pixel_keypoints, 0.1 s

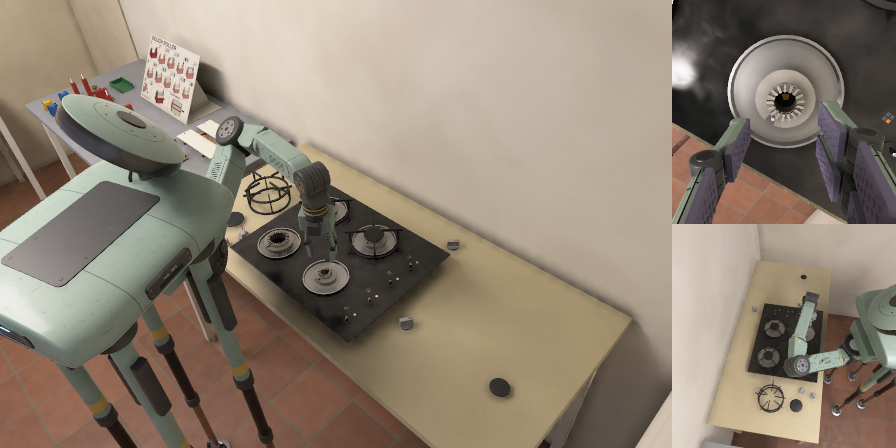R -39 74 1422, 8 74 67, 98 8 -20, 49. Base. Camera 1972, -8 -74 -66

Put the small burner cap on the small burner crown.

R480490499472538500497541500
